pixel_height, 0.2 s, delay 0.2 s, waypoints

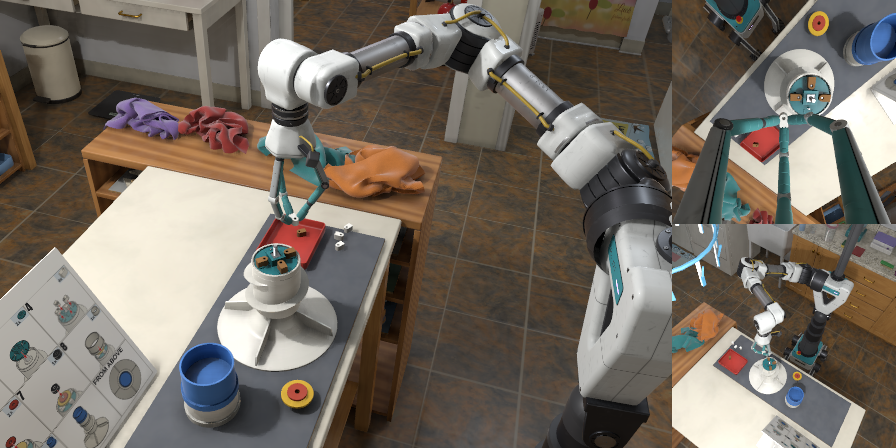R -54 731 918, 1 100 0, -100 1 2, 9, tips 0 -13 198, 10 5 199, -8 5 198. Base. Camera 979, 2 63 77, 100 -4 0

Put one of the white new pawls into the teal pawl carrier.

R267234220500501501491t500513495i487487493m509494496 B500500500
